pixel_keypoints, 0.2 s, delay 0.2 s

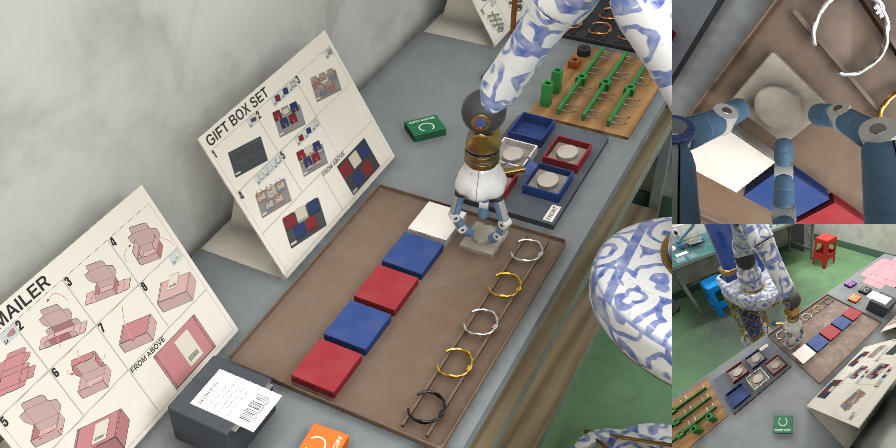R 260 6 1752, 6 77 64, -29 63 -72, 45, tips 0 -41 147, 28 16 146, -15 8 146. Base. Camera 1172, -6 -77 -63

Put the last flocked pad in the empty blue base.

R642436506643496507637533505t500500500i500500500m500500500 B500500500
